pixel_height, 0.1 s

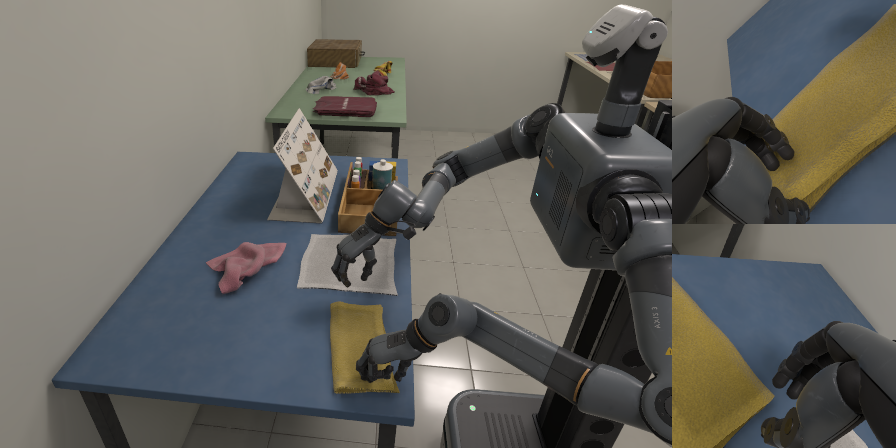R 44 691 875, 0 100 0, -95 0 -32, 29, tips 17 24 123, 26 70 124, 6 70 125, -13 40 66. L 98 760 638, -2 100 1, 99 2 -11, 40, tips 17 -18 124, 26 -75 124, 6 -75 124, -13 -40 66. Base. Camera 789, 0 52 85, 100 1 0

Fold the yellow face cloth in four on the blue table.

R354277097500500500501t500500500i500500500r500500500 L384372030500500499499t500500500i500500500m500499500r500500500
